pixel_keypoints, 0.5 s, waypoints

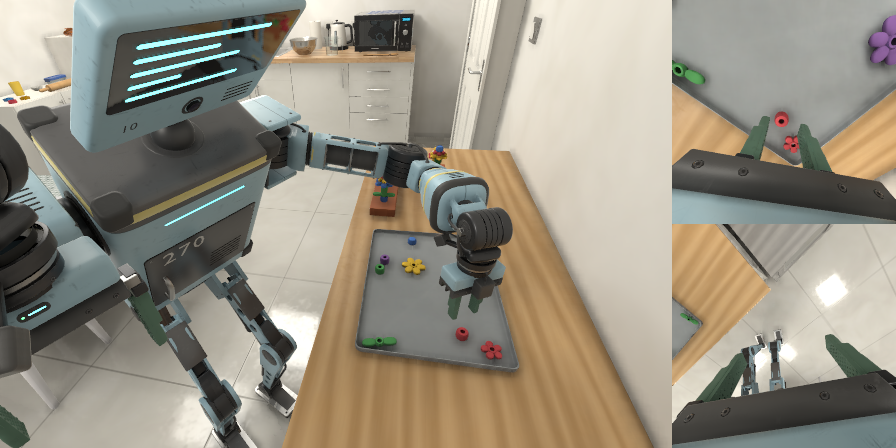R -225 140 310, 5 81 58, -64 47 -61, 110. L 269 180 708, 5 82 57, 95 -21 23, 40. Base. Camera 1429, -5 -81 -58

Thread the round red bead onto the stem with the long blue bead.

R180587501 L639581492639636496616648494 B500500500
